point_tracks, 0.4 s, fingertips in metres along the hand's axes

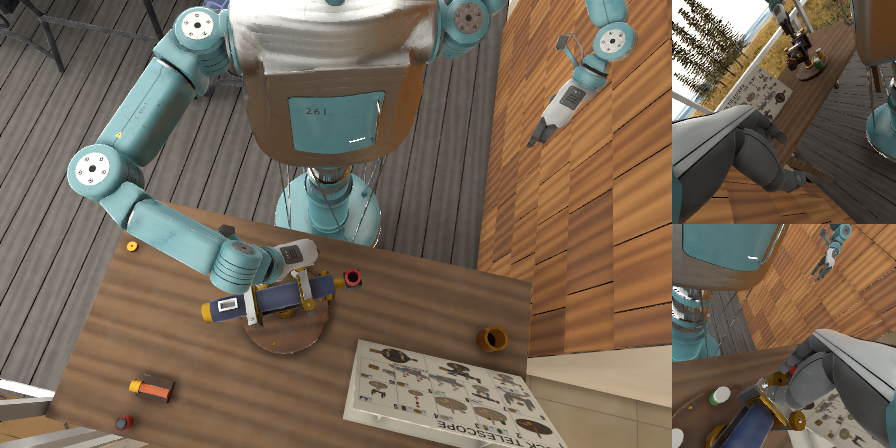R -76 83 877, -3 34 94, 92 -36 16, 12, tips 15 27 124, 15 63 126, 7 45 63. L 462 -209 958, -2 34 94, 56 -77 30, 33, tips 15 -14 124, 15 -80 125, 6 -44 74. Base. Camera 1122, 2 -34 -94
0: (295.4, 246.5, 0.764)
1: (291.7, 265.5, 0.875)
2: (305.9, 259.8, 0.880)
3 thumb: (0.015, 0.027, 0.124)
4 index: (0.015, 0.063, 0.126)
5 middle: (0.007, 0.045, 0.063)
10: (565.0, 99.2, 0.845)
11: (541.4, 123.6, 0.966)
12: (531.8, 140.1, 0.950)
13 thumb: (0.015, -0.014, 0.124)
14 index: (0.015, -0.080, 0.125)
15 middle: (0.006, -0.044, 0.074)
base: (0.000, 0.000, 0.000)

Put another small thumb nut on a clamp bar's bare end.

0: (296.0, 247.7, 0.775)
1: (295.2, 265.5, 0.887)
2: (303.9, 261.9, 0.890)
3 thumb: (0.015, 0.033, 0.123)
4 index: (0.016, 0.057, 0.125)
5 middle: (0.007, 0.045, 0.064)
10: (564.9, 99.0, 0.845)
11: (541.4, 123.4, 0.966)
12: (531.7, 140.0, 0.950)
14 index: (0.016, -0.080, 0.125)
